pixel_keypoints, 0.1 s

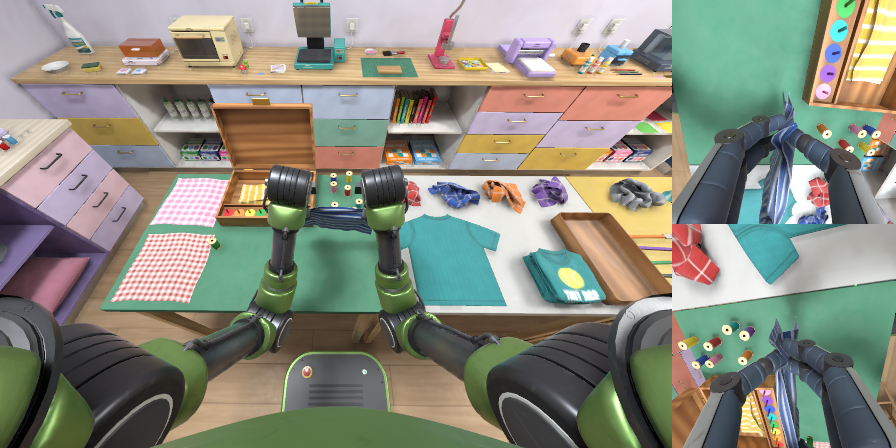R 93 -35 679, 0 45 89, -5 89 -45, 0, tips 0 -6 144, 12 5 146, -12 5 146. L -92 -35 679, 0 45 89, -4 -89 45, 0, tips 0 7 143, 12 -6 147, -12 -5 147. Base. Head 0 55. Camera 1533, 0 -57 -82

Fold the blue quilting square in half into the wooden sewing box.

R537445501t500530479i500475485m500474484 L463445500t500471481i500526485m500527485 B500511500 E500500
